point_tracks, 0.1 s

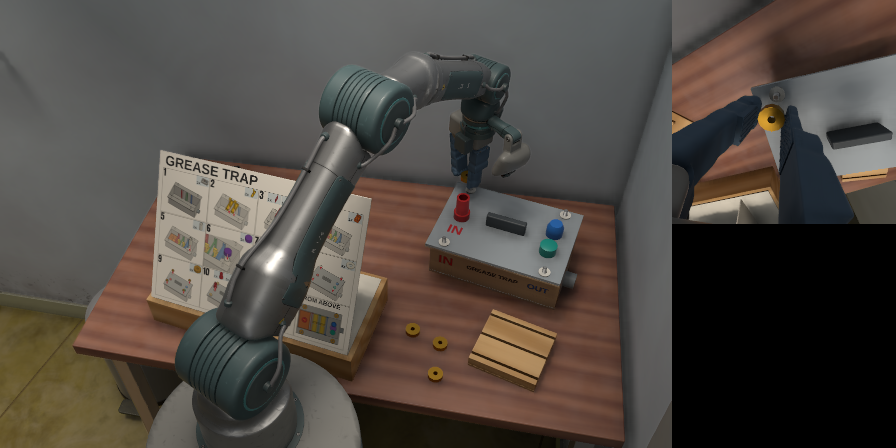R 281 -91 1496, 5 69 72, 57 57 -59, 27. Base. Camera 1197, -6 -69 -72
0: (476.3, 133.4, 1.410)
1: (463.6, 172.6, 1.510)
2: (479.0, 184.9, 1.482)
base: (0.000, 0.000, 0.000)

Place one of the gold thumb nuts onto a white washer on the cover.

0: (477.1, 133.5, 1.413)
1: (465.3, 173.5, 1.511)
2: (478.8, 184.2, 1.487)
